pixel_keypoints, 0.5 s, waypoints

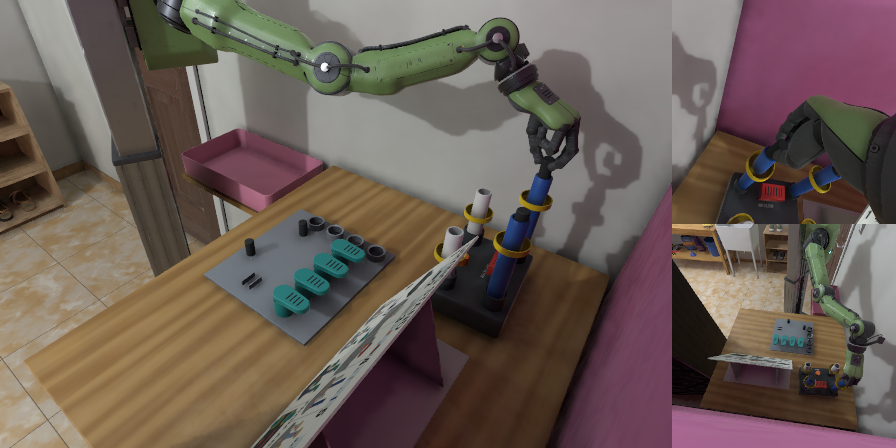R 376 -115 750, 15 81 57, 67 34 -66, 13, tips 15 32 124, 23 60 125, 6 59 126, -10 43 56. Base. Camera 662, 0 -79 -61

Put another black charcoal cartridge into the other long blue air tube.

R725301505704400495717403509t502518494i498491497m500490496r500499501 B500500500
